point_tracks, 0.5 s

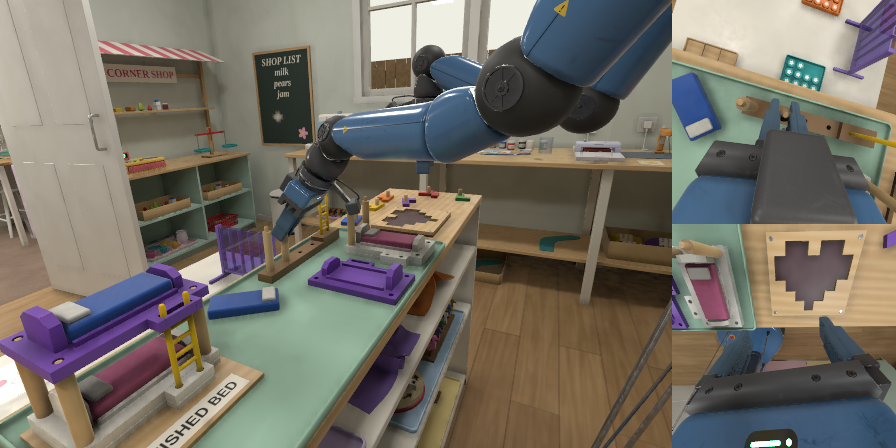R 214 -142 894, 4 95 32, 33 -31 89, 94. L -106 13 744, -51 72 48, 39 -30 87, 15. Camera 329, -5 -95 -32
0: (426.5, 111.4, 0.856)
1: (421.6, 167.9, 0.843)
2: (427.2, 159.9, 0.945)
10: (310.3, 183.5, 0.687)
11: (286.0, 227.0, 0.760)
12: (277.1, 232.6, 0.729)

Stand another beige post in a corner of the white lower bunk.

0: (426.5, 111.4, 0.856)
1: (421.5, 167.9, 0.843)
2: (427.2, 159.9, 0.945)
10: (313.0, 172.9, 0.679)
11: (288.0, 218.2, 0.750)
12: (280.7, 222.2, 0.727)
